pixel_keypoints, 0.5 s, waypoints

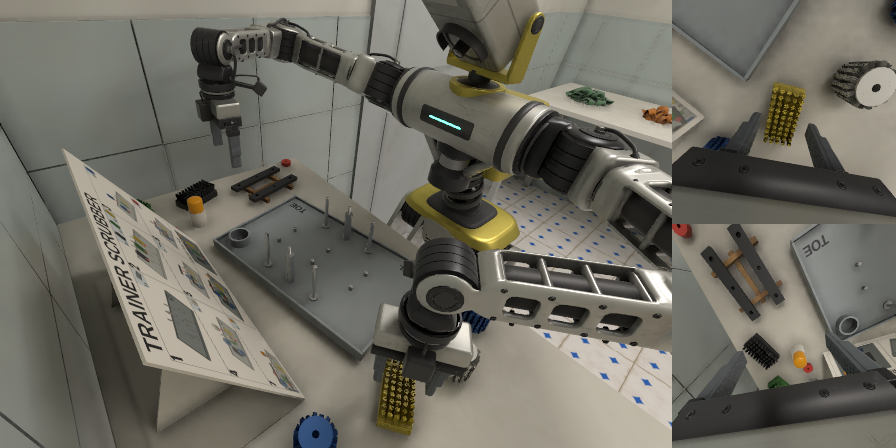R -246 -165 750, -7 79 61, 55 54 -63, 110. L 96 216 469, -7 79 61, 97 20 -14, 62. Base. Camera 511, 7 -79 -61

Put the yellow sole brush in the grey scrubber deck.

R383308499 L577683563587761554533739553 B500500500
